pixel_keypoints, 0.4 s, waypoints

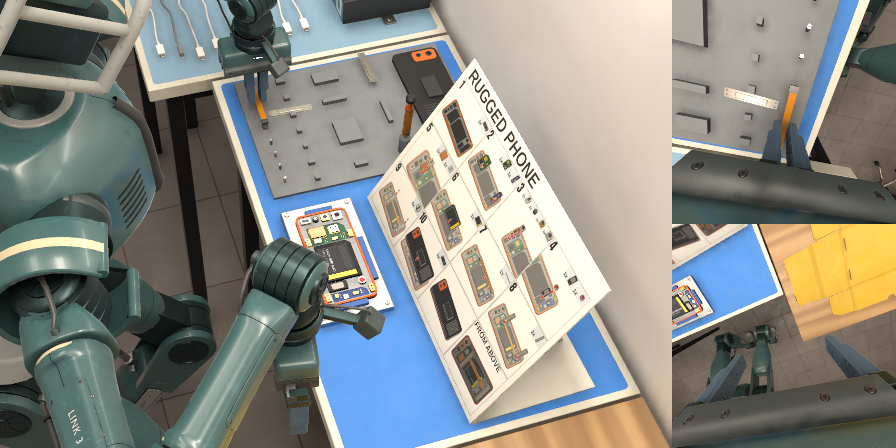R -51 177 1257, -3 61 79, 14 79 -60, 110. L -133 -217 1832, -2 61 79, -96 22 -19, 8. Base. Camera 1360, 2 -61 -79

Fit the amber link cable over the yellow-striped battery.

R454645500 L454309444447391447461386447 B500500500
